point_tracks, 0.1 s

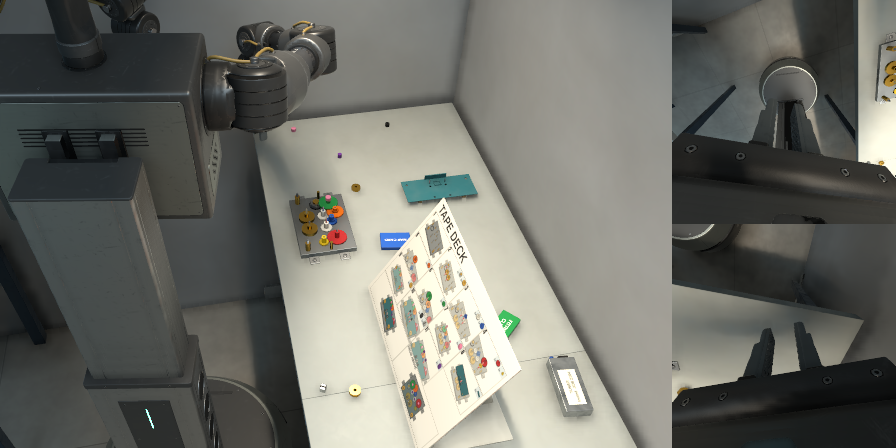R -208 -250 1841, -3 68 73, -58 -61 54, 26. L -408 -256 1516, -1 69 72, 95 23 -21, 19. Base. Camera 1231, 1 -70 -72
0: (256.2, 95.6, 1.753)
1: (263.3, 136.0, 1.828)
2: (254.5, 127.1, 1.853)
10: (143.1, 63.0, 1.430)
11: (161.1, 110.8, 1.512)
12: (145.8, 107.4, 1.520)
base: (0.000, 0.000, 0.000)

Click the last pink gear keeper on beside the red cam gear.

0: (265.3, 94.1, 1.768)
1: (267.8, 133.8, 1.847)
2: (263.1, 123.0, 1.873)
10: (143.8, 62.6, 1.435)
11: (161.7, 110.4, 1.517)
12: (146.4, 107.0, 1.525)
